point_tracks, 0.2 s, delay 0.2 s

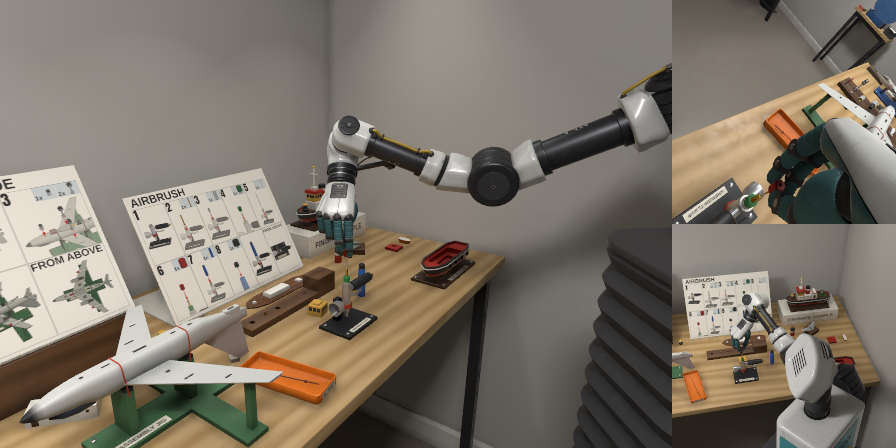R 20 52 1008, 3 96 28, -17 28 -95, 0, tips 15 40 123, 24 58 126, 6 50 125, -10 42 56, -22 42 51. Base. Camera 538, 0 -95 -31
0: (343.4, 191.7, 0.975)
1: (345.6, 246.7, 1.018)
2: (344.1, 249.8, 0.999)
3: (0.015, 0.040, 0.123)
4: (0.024, 0.058, 0.126)
5: (0.006, 0.050, 0.125)
6: (-0.010, 0.042, 0.056)
7: (-0.022, 0.042, 0.051)
base: (0.000, 0.000, 0.000)

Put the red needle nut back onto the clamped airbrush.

0: (339.9, 190.7, 0.986)
1: (345.7, 246.7, 1.019)
2: (343.6, 249.2, 1.000)
3: (0.018, 0.049, 0.120)
4: (0.022, 0.047, 0.122)
5: (0.006, 0.052, 0.125)
6: (-0.010, 0.042, 0.057)
